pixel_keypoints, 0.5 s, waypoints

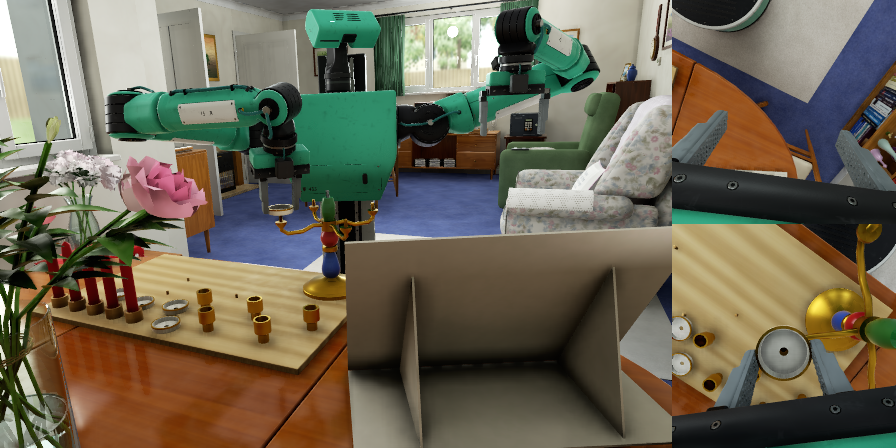R -115 -39 970, -4 88 47, 94 -13 33, 53. L 384 -206 1024, 4 96 26, 99 -2 -11, 110. Base. Camera 427, -5 -96 -26

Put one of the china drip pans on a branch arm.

R443395502430480504458474500 L677272500 B500500500
